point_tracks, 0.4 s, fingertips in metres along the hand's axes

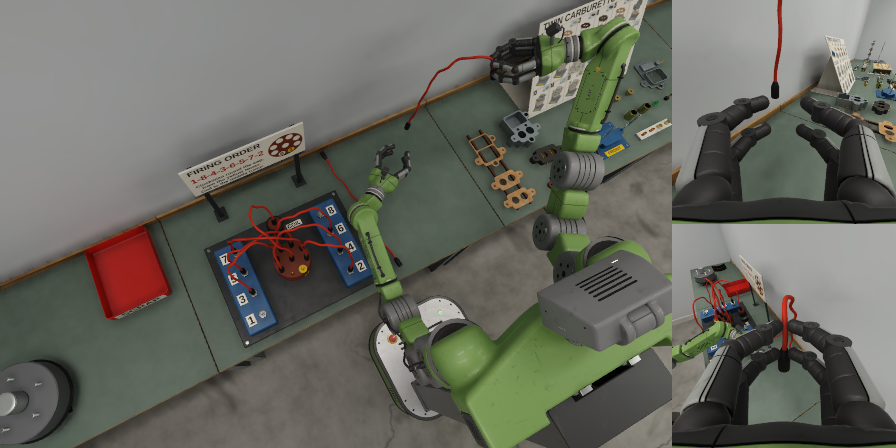R 406 -402 1028, -92 8 38, 5 -94 32, 3, tips 19 -8 148, 18 11 148, -18 12 146, -18 -12 146. L 199 -225 1306, 47 -81 34, 88 46 -12, 34, tips 19 25 146, 18 -24 146, -18 -23 146, -18 23 146. Base. Camera 1354, 3 -32 -95
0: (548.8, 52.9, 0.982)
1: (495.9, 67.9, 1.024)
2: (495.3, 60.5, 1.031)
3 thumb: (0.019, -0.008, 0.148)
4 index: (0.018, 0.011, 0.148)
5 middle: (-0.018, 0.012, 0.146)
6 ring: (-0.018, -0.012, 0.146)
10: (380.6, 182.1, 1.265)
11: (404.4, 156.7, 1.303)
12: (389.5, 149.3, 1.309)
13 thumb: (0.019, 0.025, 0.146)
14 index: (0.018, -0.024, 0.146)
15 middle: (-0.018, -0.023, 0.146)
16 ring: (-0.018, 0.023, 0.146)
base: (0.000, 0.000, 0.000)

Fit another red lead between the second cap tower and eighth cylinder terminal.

0: (548.9, 52.8, 0.982)
1: (496.0, 67.3, 1.024)
2: (495.4, 60.8, 1.031)
3 thumb: (0.019, 0.006, 0.141)
4 index: (0.018, -0.008, 0.139)
5 middle: (-0.018, -0.002, 0.140)
6 ring: (-0.018, 0.001, 0.140)
10: (386.2, 162.2, 1.274)
11: (409.6, 136.5, 1.307)
12: (395.3, 129.3, 1.311)
13 thumb: (0.019, 0.024, 0.147)
14 index: (0.018, -0.024, 0.147)
15 middle: (-0.018, -0.024, 0.147)
16 ring: (-0.018, 0.024, 0.147)
